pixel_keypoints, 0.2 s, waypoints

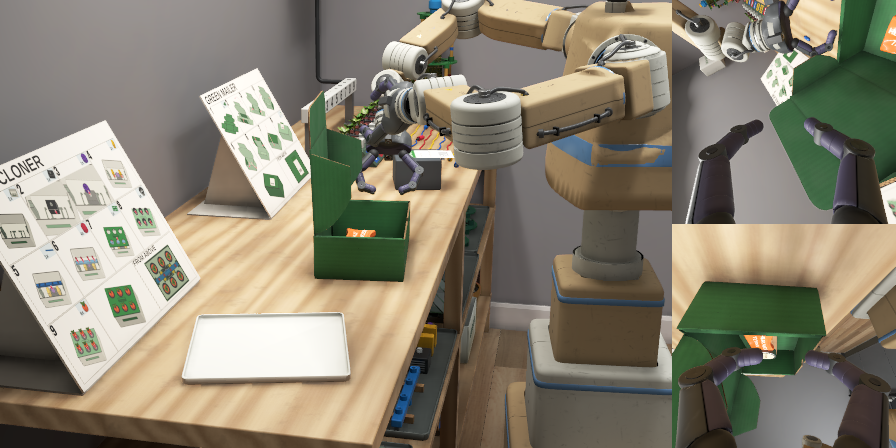R 101 -59 1927, -5 93 -36, 100 2 -9, 44, tips 0 -30 130, 0 30 130. L 63 -200 1748, -40 -3 92, -30 95 -10, 48, tips 0 32 146, 0 -32 146. Base. Camera 1409, 0 -96 -29

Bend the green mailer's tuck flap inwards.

R552374500532454500566455500i500500500 L563323502528358503536298499t500500500i500500500 B500500499
